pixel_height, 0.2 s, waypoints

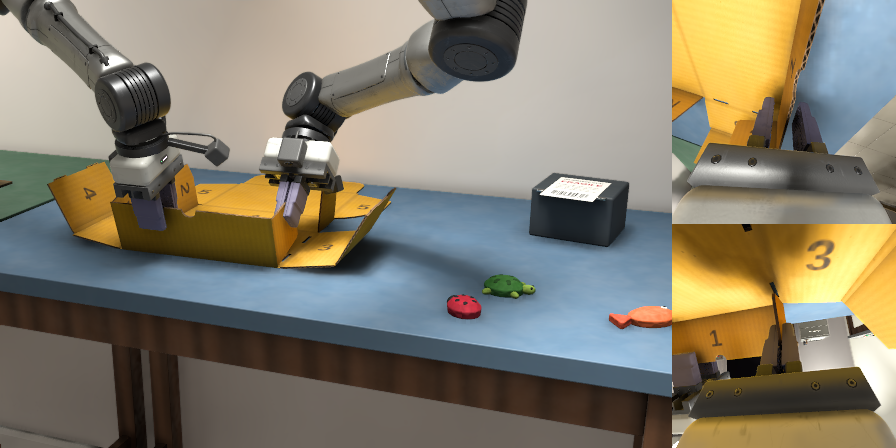R -65 346 1154, -21 77 -61, 94 0 -33, 2. L -244 347 1157, 8 97 24, -32 26 -91, 26. Base. Camera 413, 0 30 95, 100 0 0

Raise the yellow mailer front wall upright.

R287214066501500499498 L158217058500498500474 B500500500
